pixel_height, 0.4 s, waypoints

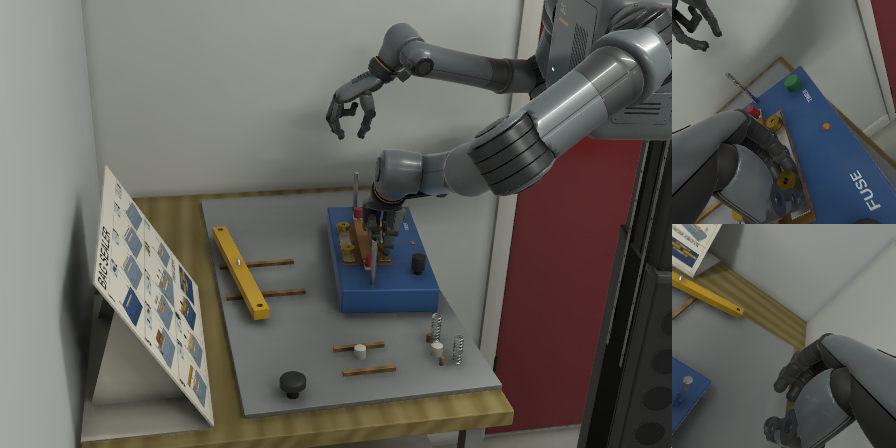R 53 631 1763, 0 100 1, -100 0 -3, 27, tips 17 25 123, 25 68 124, 6 69 124, -13 40 66. L 119 750 1462, -1 100 -1, 20 -1 -98, 16, tips 16 -31 123, 25 -64 124, 6 -62 124, -13 -41 57. Base. Camera 840, 1 44 90, 100 -3 0

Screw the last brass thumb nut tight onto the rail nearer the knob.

R350131208500500500501t500500500i500501500m500500500r500500500 L384244089499554499486t501490498i499506499m500505498r500500500
